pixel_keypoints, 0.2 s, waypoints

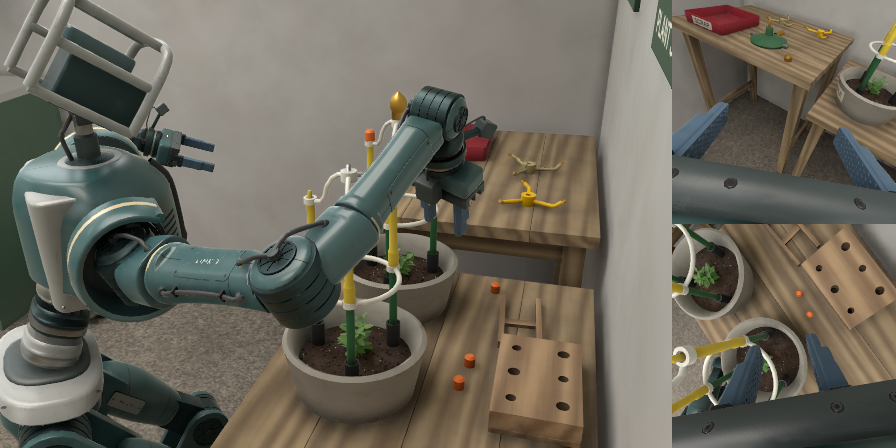R 169 -6 1011, 16 67 72, 74 40 -54, 45. L -309 -164 1594, 93 21 29, 16 49 -86, 110. Base. Camera 776, -4 -91 -42

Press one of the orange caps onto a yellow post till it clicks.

R614445522595515517633535524 L324380500 B500500500
